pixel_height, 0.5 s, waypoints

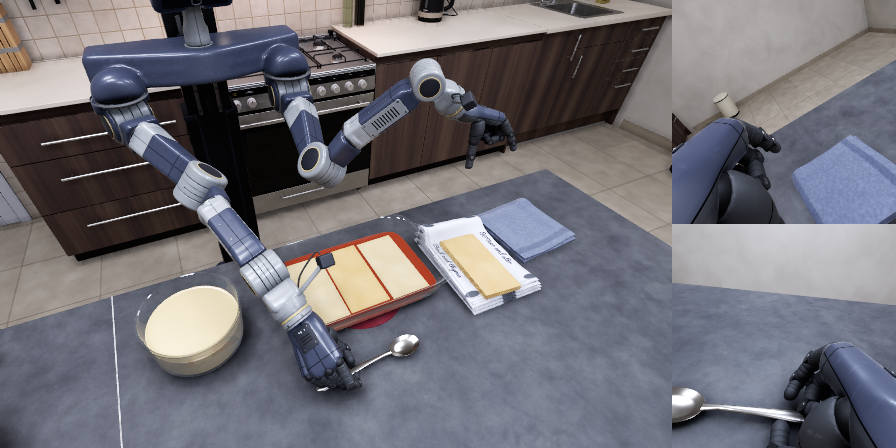R 34 640 342, 59 81 -2, 22 -19 -96, 11, tips 17 29 106, 17 65 108, 7 44 74, -10 40 66, -21 40 59. L 354 452 766, 29 94 -17, -93 23 -29, 67, tips 15 9 124, 15 -102 124, 6 -43 74, -10 -40 66, -21 -39 59. Camera 644, 0 65 76, 100 0 0

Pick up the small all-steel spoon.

R356368011495499512499t500500500i500500500m500500500r500500500l500500500 L491154193500500500501t500500500i500500500m500500499r500501499l500500500
